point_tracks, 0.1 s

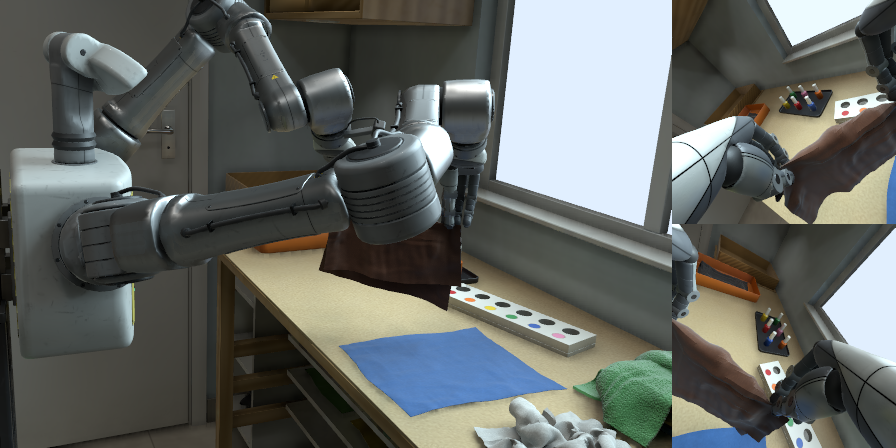R 199 -8 1241, -5 97 25, 24 -24 94, 0, tips 18 48 135, 26 58 136, 7 56 136, -11 51 132. L 15 -25 1272, -5 97 26, -23 24 -94, 0, tips 20 -56 132, 24 -71 134, 6 -62 136, -11 -64 132. Base. Camera 517, 5 -97 -25
0: (456.2, 149.5, 1.211)
1: (449.4, 219.7, 1.232)
2: (450.4, 217.0, 1.251)
3: (0.018, 0.048, 0.135)
4: (0.026, 0.058, 0.136)
5: (0.007, 0.056, 0.136)
6: (-0.011, 0.051, 0.132)
10: (347.5, 141.6, 1.241)
11: (342.4, 210.1, 1.263)
12: (344.9, 207.7, 1.282)
13: (0.020, -0.056, 0.132)
14: (0.024, -0.071, 0.134)
15: (0.006, -0.062, 0.136)
16: (-0.011, -0.064, 0.132)
base: (0.000, 0.000, 0.000)

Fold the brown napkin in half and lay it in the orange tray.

0: (458.4, 149.7, 1.210)
1: (451.8, 220.0, 1.231)
2: (452.2, 217.2, 1.250)
3: (0.021, 0.070, 0.126)
4: (0.023, 0.045, 0.131)
5: (0.006, 0.050, 0.132)
6: (-0.011, 0.052, 0.132)
10: (348.6, 142.3, 1.232)
11: (343.6, 211.4, 1.253)
12: (345.6, 208.8, 1.272)
13: (0.020, -0.068, 0.126)
14: (0.024, -0.069, 0.133)
15: (0.006, -0.054, 0.133)
